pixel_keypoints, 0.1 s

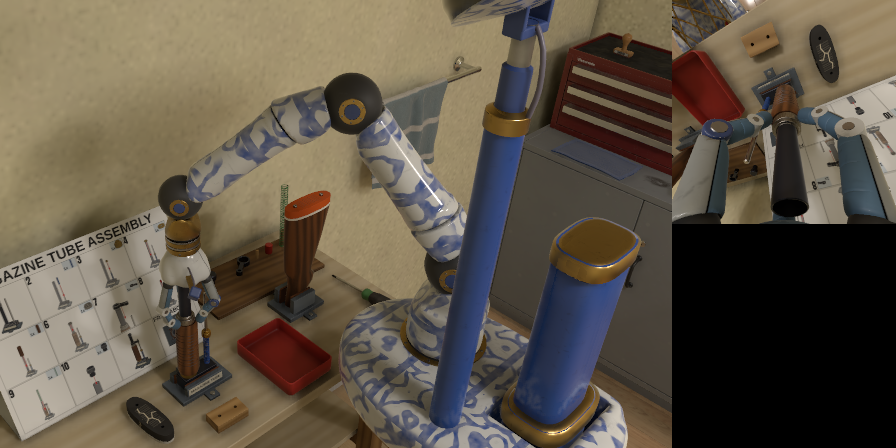R -275 166 1379, -7 84 54, -98 -14 10, 36, tips 0 -24 146, 25 12 147, -22 13 146. Base. Camera 1095, 7 -84 -54

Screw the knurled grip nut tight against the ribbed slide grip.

R348554500365629507338634493t500502501i495500500m502499501 B500500500
